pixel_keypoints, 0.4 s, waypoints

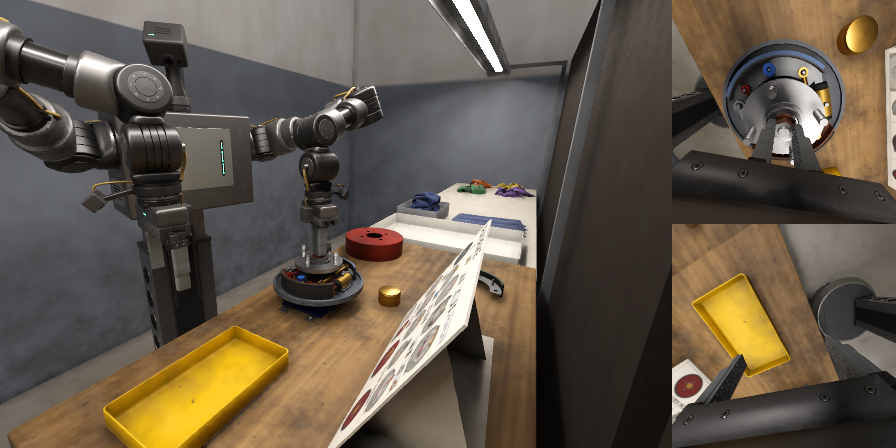R -290 82 551, -1 96 27, -72 -20 67, 110. L -44 63 812, -2 96 27, 49 24 -84, 23. Base. Camera 425, 2 -96 -27

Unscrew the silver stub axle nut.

R324468500 L482467500486535521478536479 B500500500
